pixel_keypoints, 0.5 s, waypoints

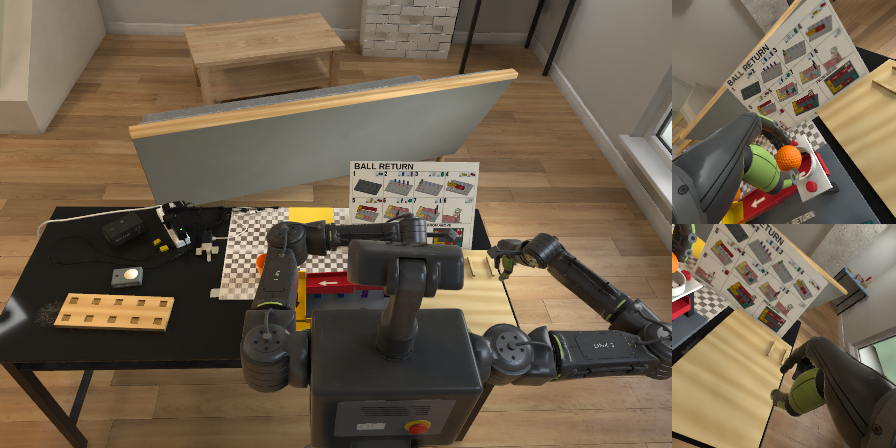R 442 126 1338, -4 71 70, -3 -70 71, 15, tips 15 26 124, 15 68 126, 6 43 74, -10 40 66, -22 39 59. L 181 80 1378, -5 69 72, 4 72 -69, 35, tips 15 -21 124, 23 -70 125, 6 -71 125, -10 -43 56, -22 -42 51. Base. Camera 1247, 5 -70 -71

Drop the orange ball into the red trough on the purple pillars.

R674523500663578498660559502t500501500i500500500m500500500r500500500l500500500 L569502508564554511561537504t501486497i499506499m500507498r500501500l500500500 B500500500
